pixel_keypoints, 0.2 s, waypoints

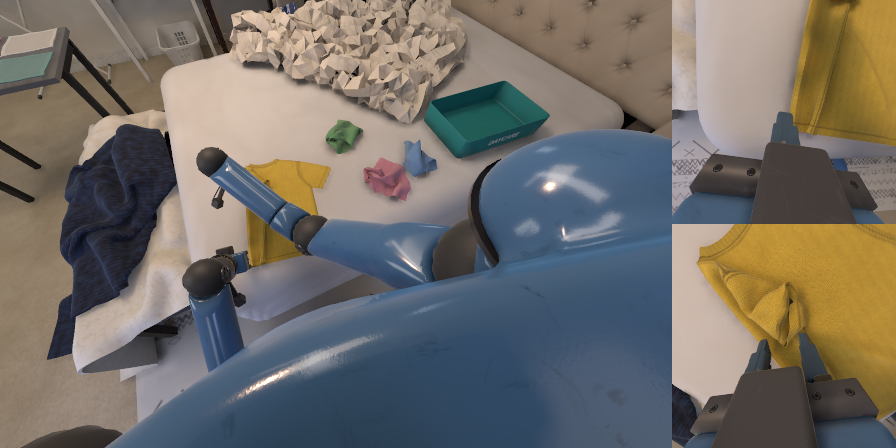R -296 -108 789, 8 22 97, 97 23 -13, 42. L -286 103 666, -13 -1 99, 97 -23 12, 0. Base. Camera 691, 0 -48 -88

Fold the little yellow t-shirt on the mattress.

R400431514408451511426458509 L389561500409548501399552499 B499500500
